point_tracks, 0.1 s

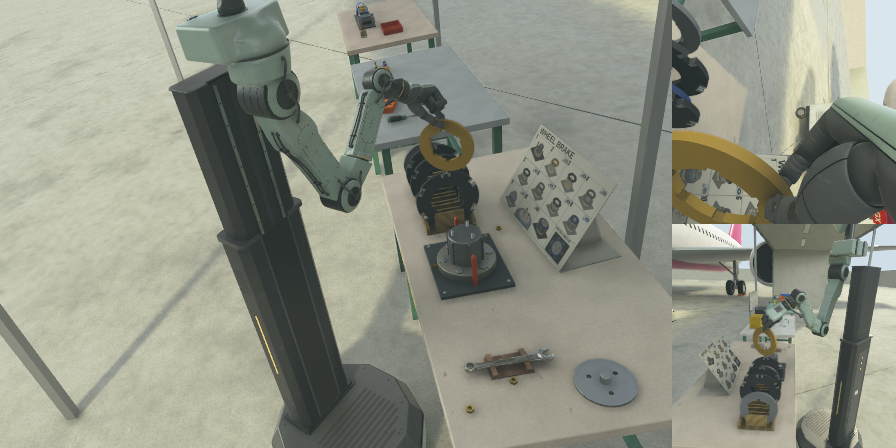R 329 -320 1686, 70 70 13, 47 -60 65, 0, tips 20 44 148, 22 69 150, 8 53 76, -14 51 67. Base. Camera 1156, -19 -81 -56
0: (413.7, 92.8, 1.670)
1: (438.9, 122.3, 1.680)
2: (441.1, 119.2, 1.692)
3: (0.020, 0.044, 0.148)
4: (0.022, 0.069, 0.150)
5: (0.008, 0.053, 0.076)
6: (-0.014, 0.051, 0.067)
base: (0.000, 0.000, 0.000)

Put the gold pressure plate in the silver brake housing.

0: (418.2, 98.4, 1.635)
1: (442.3, 129.9, 1.637)
2: (445.4, 126.8, 1.649)
3: (0.024, 0.075, 0.135)
4: (0.028, 0.038, 0.135)
6: (-0.013, 0.051, 0.068)
